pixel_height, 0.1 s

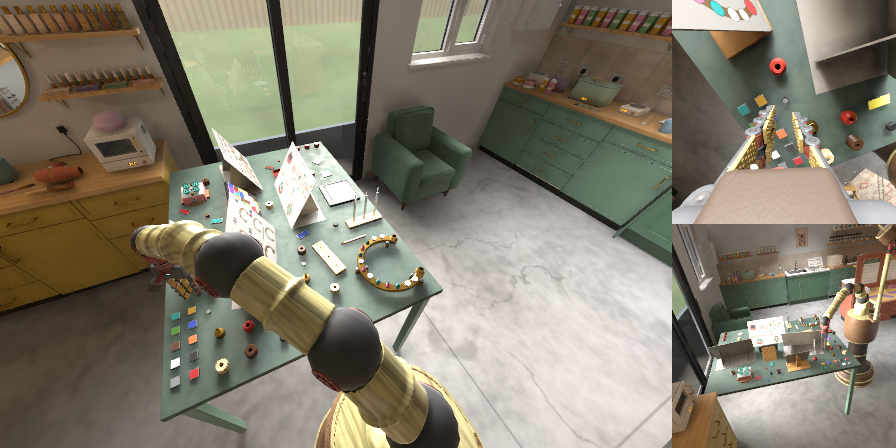R -502 789 434, 0 100 0, 100 0 -3, 27. Base. Camera 949, 0 72 70, 100 -1 0

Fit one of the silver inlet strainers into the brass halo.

R197297110500500501500 B500500500
